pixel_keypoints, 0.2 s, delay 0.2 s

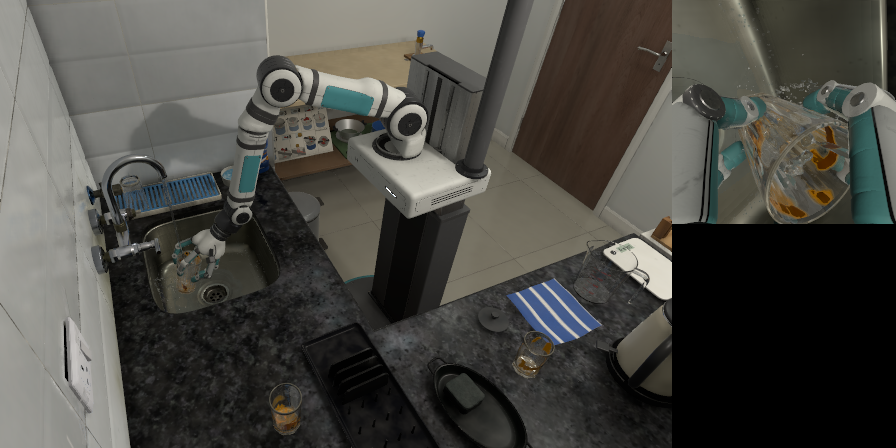R -451 139 1373, -66 72 24, -60 -69 41, 62, tips 0 -38 145, 39 -14 145, 25 34 145, -22 30 146, -39 -14 145. Base. Camera 1804, 5 -75 -66

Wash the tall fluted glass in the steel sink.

R370530499352584502343560497t500526487i470515486m487470487r520461473l528513487
